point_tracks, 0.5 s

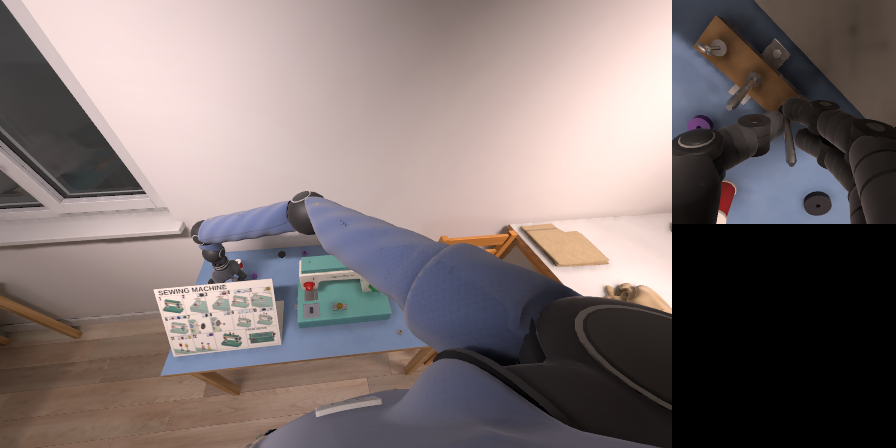R -461 291 1032, 0 71 71, -69 51 -51, 2, tips 0 -10 176, 15 8 176, -15 21 178. Base. Head -20 45. Camera 1745, 0 -70 -71
0: (225.9, 271.9, 0.947)
1: (237.1, 284.7, 1.037)
2: (232.7, 287.8, 1.026)
3: (0.000, -0.010, 0.176)
4: (0.015, 0.008, 0.176)
5: (-0.015, 0.021, 0.178)
base: (0.000, 0.000, 0.000)
head: (-0.349, 0.784)

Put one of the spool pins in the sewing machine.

0: (223.6, 268.4, 0.928)
1: (235.1, 281.8, 1.018)
2: (230.9, 284.8, 1.007)
3: (0.000, -0.005, 0.174)
4: (0.015, 0.002, 0.173)
